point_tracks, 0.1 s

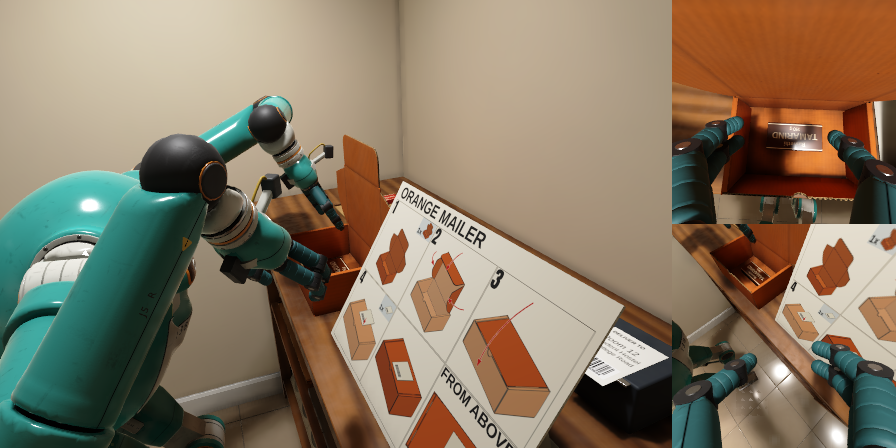R -61 74 578, 30 49 81, 92 8 -39, 60, tips 0 -39 146, 12 38 146, -12 38 146. L -12 -22 960, 51 73 46, 29 36 -89, 92, tips 0 57 146, 12 -52 147, -12 -52 147. Base. Camera 1333, -8 -93 -37
0: (244.8, 236.7, 0.480)
1: (261.9, 276.2, 0.593)
2: (315.6, 284.1, 0.562)
3: (0.000, -0.039, 0.146)
4: (0.012, 0.038, 0.146)
5: (-0.012, 0.038, 0.146)
10: (298.9, 169.3, 0.905)
11: (336.9, 222.1, 0.911)
12: (322.4, 204.4, 1.010)
13: (0.000, 0.057, 0.146)
14: (0.012, -0.052, 0.147)
15: (-0.012, -0.052, 0.147)
base: (0.000, 0.000, 0.000)

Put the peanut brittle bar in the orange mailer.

0: (244.7, 236.4, 0.480)
1: (261.7, 276.0, 0.593)
2: (315.6, 283.9, 0.562)
3: (0.000, -0.038, 0.146)
10: (293.9, 154.5, 0.932)
11: (329.4, 204.9, 0.945)
12: (317.4, 191.4, 1.031)
13: (0.000, 0.051, 0.146)
14: (0.012, -0.040, 0.147)
15: (-0.012, -0.041, 0.147)
